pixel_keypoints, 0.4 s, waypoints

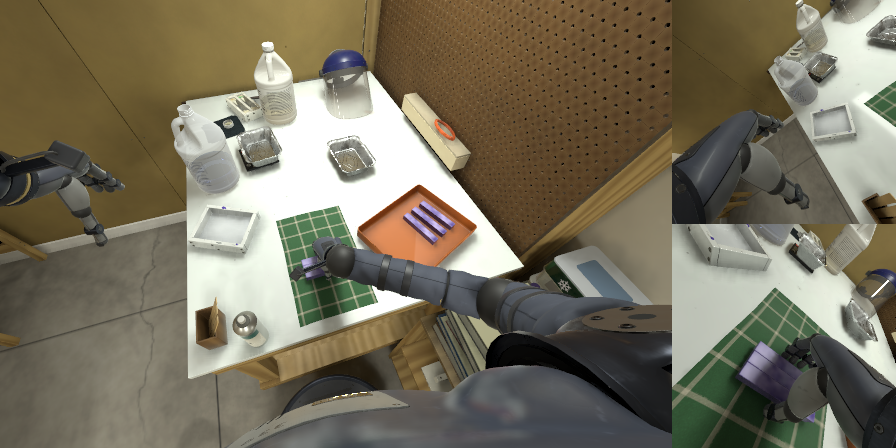R -37 117 801, -1 58 82, -35 -77 54, 72, tips 15 3 125, 21 90 125, 4 90 125, -13 90 121, -28 93 108. L -385 -23 459, 0 57 82, 26 79 -55, 96, tips 15 12 123, 21 -106 124, 4 -106 125, -12 -107 122, -28 -104 102. Base. Head -15 55. Camera 1601, 0 -57 -82

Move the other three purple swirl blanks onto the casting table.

R486511450494570450483524462t500492500i500508500m500508500r501508500l500506497 L211395500265520500279442500 B500500500
